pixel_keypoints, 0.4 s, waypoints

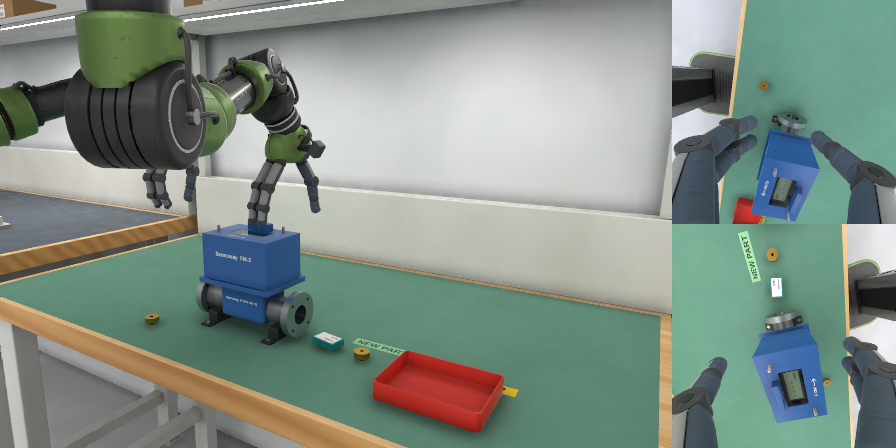R -85 -24 908, -3 98 22, -64 15 -75, 126, tips 0 -72 145, 12 71 147, -12 72 147. L -317 -54 1007, 0 98 21, 38 -19 90, 58, tips 0 38 145, 12 -37 147, -12 -37 147. Base. Camera 404, 0 -98 -21

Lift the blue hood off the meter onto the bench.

R415379556441467556389484551t500500500i500500500m500500500 L336366500353454503325462498t500500500i500500500m500500500 B500500500
